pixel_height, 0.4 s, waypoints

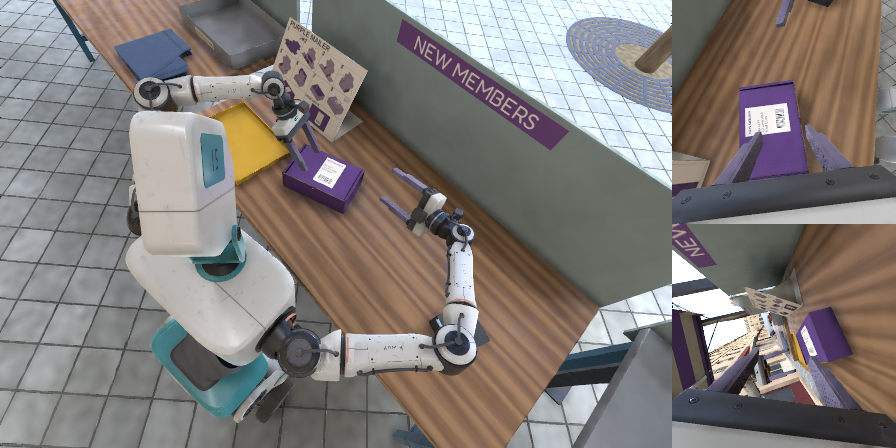R 241 777 588, -62 19 76, -18 91 -38, 90. L -6 822 718, 42 88 -20, -44 1 -90, 78. Base. Camera 986, 8 86 50, 100 -10 0

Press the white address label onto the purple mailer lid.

R389185209500500500500 L286137211499500500512 B500500500
